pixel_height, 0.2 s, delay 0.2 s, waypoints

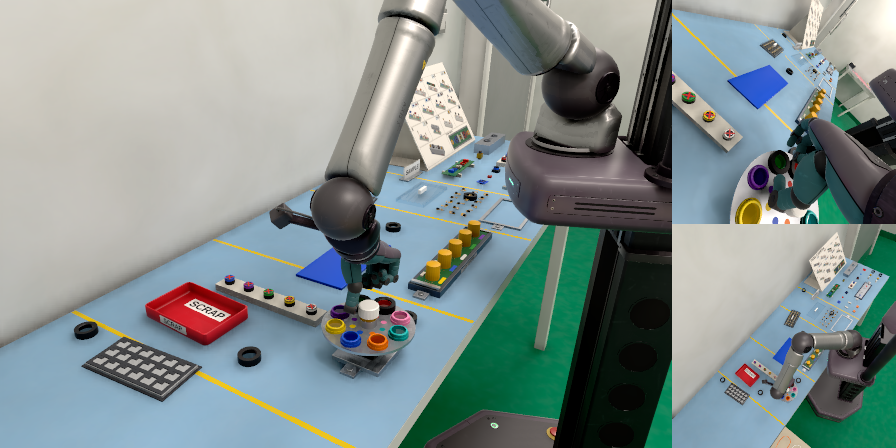R 39 451 723, 1 100 3, 37 -4 93, 29, tips 16 17 107, 16 77 107, 6 43 73, -10 41 65, -22 39 58. Base. Camera 517, 0 41 91, 100 0 0

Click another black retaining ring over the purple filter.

R364262117500500500501t499500500i500500500m500500500r500500500l500500500 B500500500
